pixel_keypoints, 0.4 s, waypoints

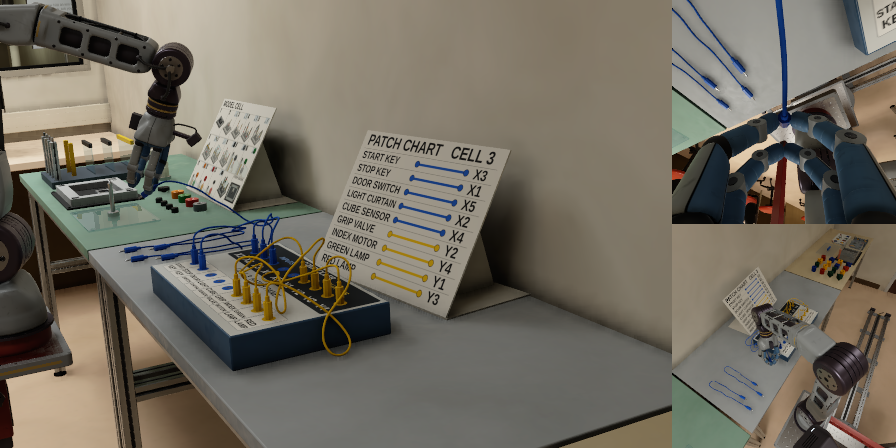R -390 -83 1788, -30 89 33, -9 32 -94, 9, tips 18 -11 146, 18 13 147, -18 6 146, -18 -7 146. Base. Camera 510, -6 -97 -23

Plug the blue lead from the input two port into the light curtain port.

R323357452327445450325450454t500507497i500489496m500491496r500509496 B500500500
